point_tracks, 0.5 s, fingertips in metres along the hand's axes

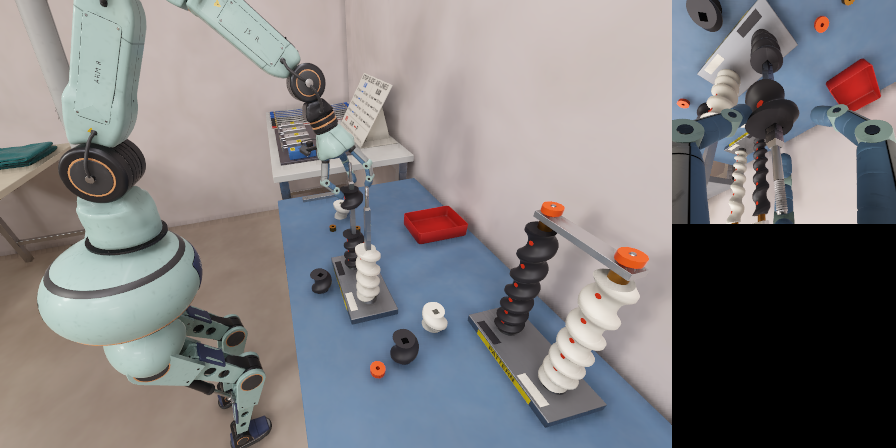R 43 -98 749, 43 77 48, 77 -58 25, 64, tips 0 -43 147, 33 19 147, -33 19 147. Base. Camera 619, -7 -83 -56
0: (331.6, 139.2, 0.692)
1: (339.5, 192.5, 0.739)
2: (365.2, 173.9, 0.760)
3 thumb: (0.000, -0.043, 0.147)
4 index: (0.033, 0.019, 0.147)
5 middle: (-0.033, 0.019, 0.147)
base: (0.000, 0.000, 0.000)

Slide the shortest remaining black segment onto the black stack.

0: (325.5, 152.0, 0.668)
1: (340.2, 197.9, 0.746)
2: (362.6, 174.0, 0.752)
3 thumb: (0.000, -0.040, 0.147)
4 index: (0.034, 0.019, 0.146)
5 middle: (-0.032, 0.018, 0.147)
